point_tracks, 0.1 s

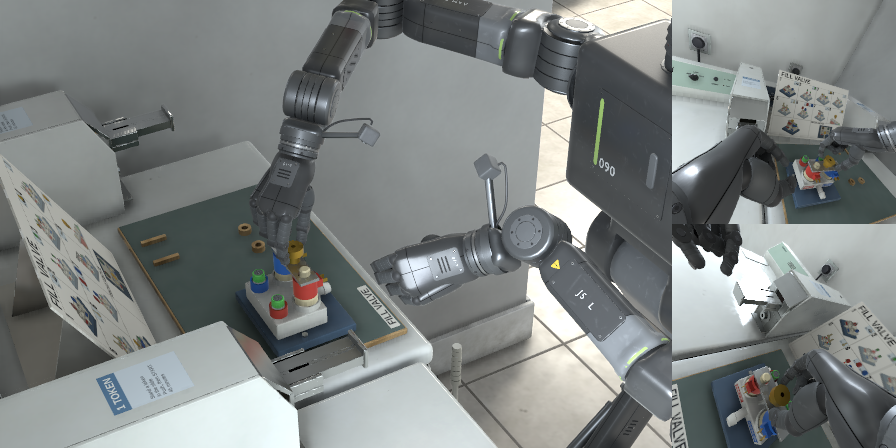R -64 34 1653, 3 80 60, -46 54 -71, 22, tips 14 21 125, 16 72 126, 6 43 73, -10 39 64, -22 40 57. L 72 50 1502, -41 7 91, 85 -33 41, 6, tips 15 -31 124, 15 -63 126, 6 -43 74, -10 -40 66, -21 -39 59. Base. Camera 1141, -3 -81 -59
0: (287.4, 179.1, 1.581)
1: (298.7, 238.5, 1.668)
2: (285.1, 254.2, 1.638)
3: (0.014, 0.021, 0.125)
4: (0.016, 0.072, 0.126)
5: (0.006, 0.043, 0.073)
6: (-0.010, 0.039, 0.064)
7: (-0.022, 0.040, 0.057)
10: (432.6, 256.8, 1.393)
11: (396.8, 257.0, 1.507)
12: (380.4, 263.7, 1.496)
13: (0.015, -0.031, 0.124)
14: (0.015, -0.063, 0.126)
15: (0.006, -0.043, 0.074)
16: (-0.010, -0.040, 0.066)
17: (-0.021, -0.039, 0.059)
base: (0.000, 0.000, 0.000)

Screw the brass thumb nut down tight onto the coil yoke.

0: (287.3, 179.0, 1.582)
1: (293.6, 237.9, 1.669)
2: (290.0, 255.0, 1.636)
3: (0.015, 0.021, 0.125)
4: (0.015, 0.072, 0.126)
5: (0.006, 0.043, 0.074)
6: (-0.010, 0.040, 0.066)
7: (-0.022, 0.040, 0.058)
10: (432.7, 256.5, 1.393)
11: (396.9, 256.7, 1.507)
12: (380.4, 263.5, 1.496)
13: (0.016, -0.031, 0.124)
14: (0.015, -0.062, 0.125)
